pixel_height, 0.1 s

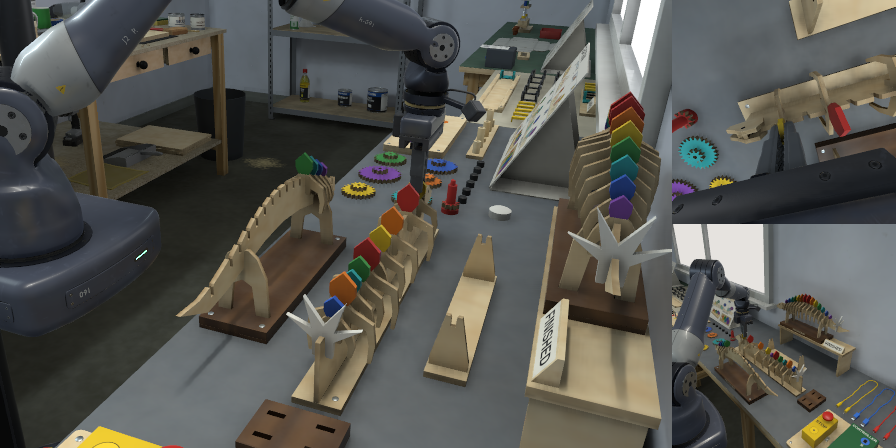R 147 371 980, 0 100 0, -34 0 -94, 5. Base. Camera 491, 2 42 91, 100 -4 0

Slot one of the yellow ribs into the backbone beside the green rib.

R417179125500500500495 B500500500
